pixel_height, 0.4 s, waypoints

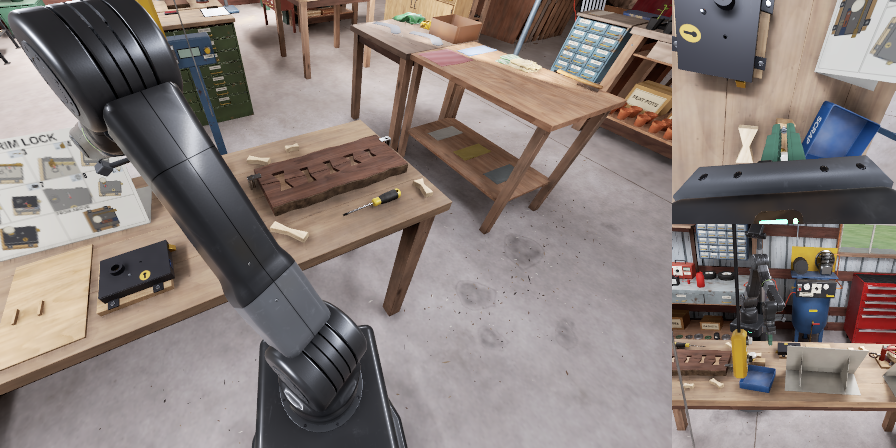R -449 521 572, -12 98 13, -67 -18 72, 8. Base. Camera 663, 0 74 67, 100 0 0

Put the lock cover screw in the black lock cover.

R144212143510435495492 B500500500
